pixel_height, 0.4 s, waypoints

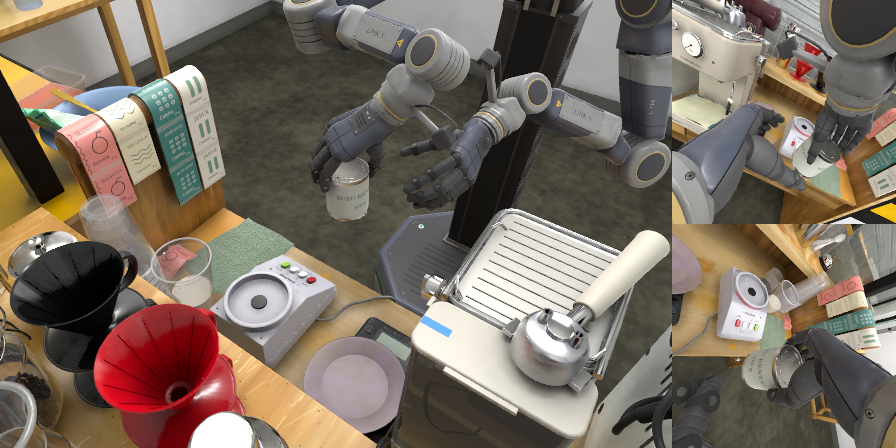R 21 516 617, -7 96 25, -94 2 -34, 65, tips 15 9 125, 21 90 125, 4 89 126, -13 82 122, -27 85 109. L 120 497 612, -90 44 0, 3 7 100, 96, tips 15 9 124, 21 -102 125, 4 -103 125, -12 -103 122, -28 -100 104. Camera 706, 0 71 70, 100 0 0

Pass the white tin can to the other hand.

R365172204500511499485t501536492i499477498m501486498r500499500l500501500 L409169210500500500499t500500500i500500500r500500500l500500500
